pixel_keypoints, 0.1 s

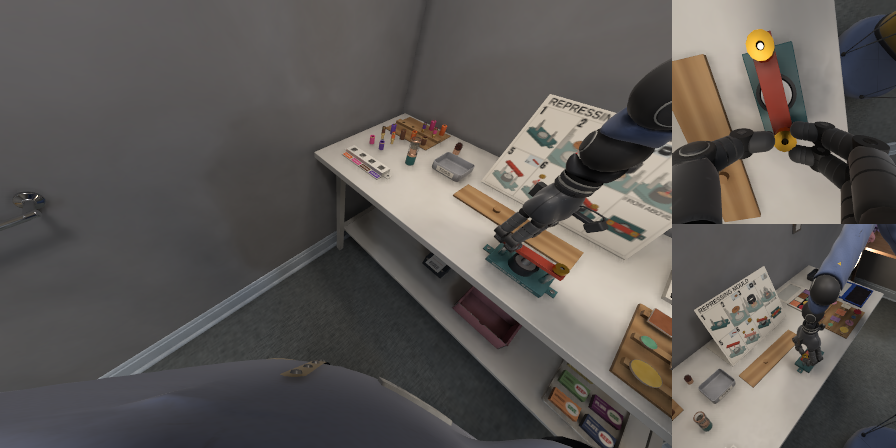R 454 42 568, 1 63 78, -93 28 -22, 16, tips 0 -22 158, 15 16 160, -15 17 160. Base. Camera 544, -1 -63 -77

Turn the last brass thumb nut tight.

R711475498682524490672523506t500507497i500493497m500493496 B500500500
